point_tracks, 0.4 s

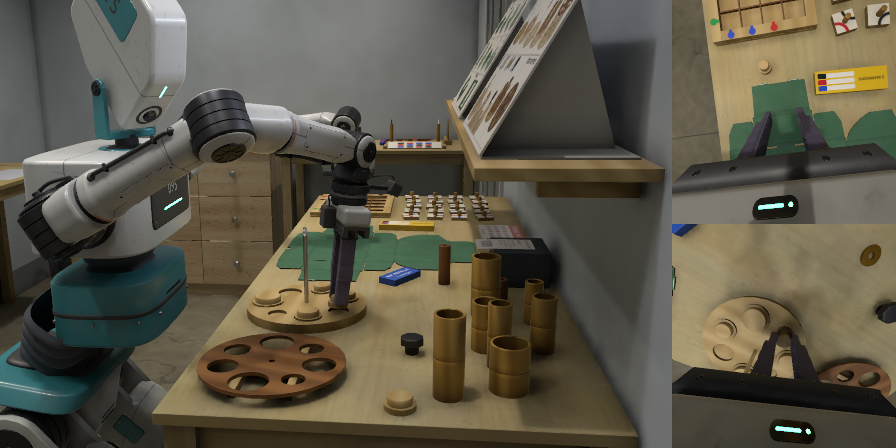R 5 125 1267, -10 98 20, 25 22 -94, 26. L 39 -34 1881, 5 83 55, 99 2 -12, 46. Base. Camera 458, -2 -97 -23
0: (344.9, 227.7, 1.243)
1: (334.9, 289.7, 1.289)
2: (341.4, 297.6, 1.245)
10: (348.0, 170.4, 1.815)
11: (362.3, 210.4, 1.877)
12: (337.4, 210.0, 1.884)
base: (0.000, 0.000, 0.000)

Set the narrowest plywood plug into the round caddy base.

0: (344.9, 227.6, 1.243)
1: (335.6, 290.6, 1.283)
2: (340.5, 296.6, 1.251)
10: (346.7, 162.6, 1.911)
11: (358.2, 202.1, 1.971)
12: (334.5, 202.5, 1.969)
